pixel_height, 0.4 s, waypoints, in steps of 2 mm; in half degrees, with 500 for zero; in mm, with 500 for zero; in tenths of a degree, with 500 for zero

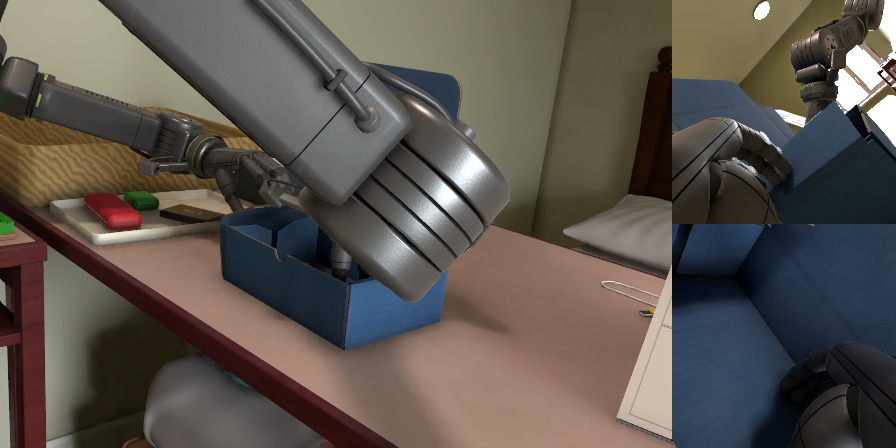R 49 309 781, 0 100 0, 49 0 87, 56, tips 13 9 105, 17 78 105, 3 77 105, -11 79 102, -23 80 90. L -77 248 915, 54 73 -42, -58 69 45, 46, tips 13 -10 105, 18 -69 105, 4 -69 105, -10 -69 102, -23 -71 92. Base. Camera 1124, 3 27 96, 100 -10 0

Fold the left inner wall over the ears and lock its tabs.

R350305404500500500509t500491500i500500500m500501500r500500500l500500500 L278221435524518526499t500500500i500501500m499500500r500500500l500500500 B500500500
